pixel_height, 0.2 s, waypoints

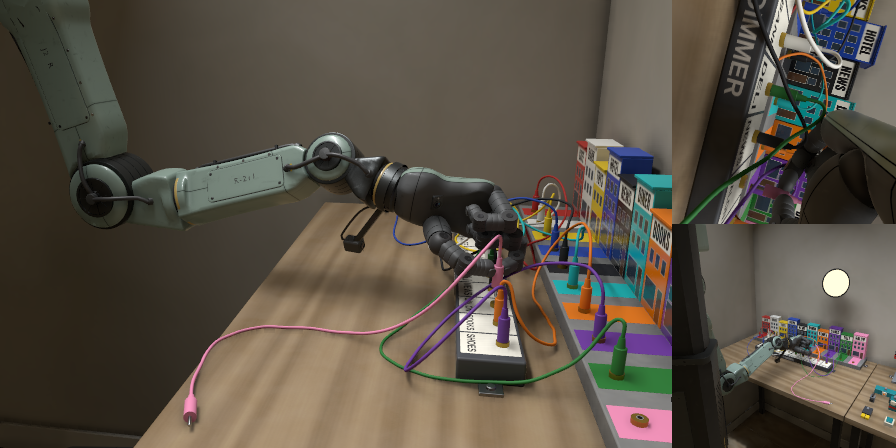R 192 255 680, 34 39 -86, 94 -7 34, 0, tips 22 42 129, 25 65 132, 8 54 77, -14 52 68. Base. Camera 330, 0 28 96, 100 1 0

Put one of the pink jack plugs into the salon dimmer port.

R503272072498500499500t501509496i501491495m500500500r500500500 B500500500
